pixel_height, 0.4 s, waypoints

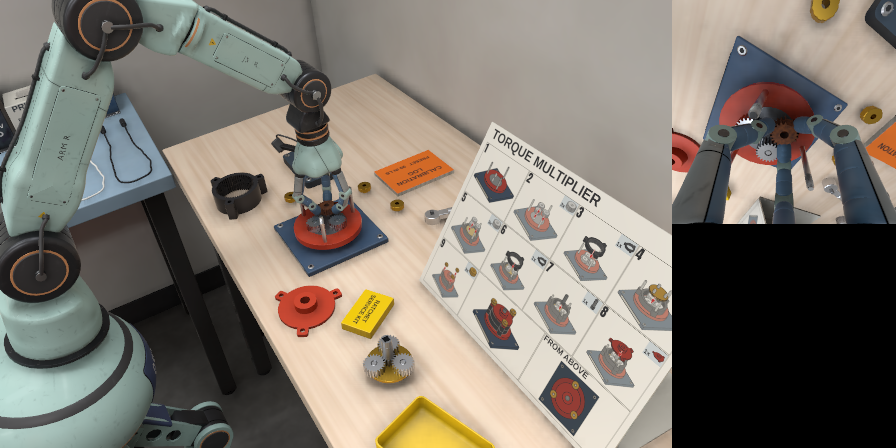R -119 731 988, 1 100 0, 89 -1 45, 26, tips 0 -20 146, 18 10 146, -18 11 147. Base. Camera 791, -8 62 78, 99 14 0

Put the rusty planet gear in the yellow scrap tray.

R321181114500500500485t500512494i485492493m516491492 B500500500
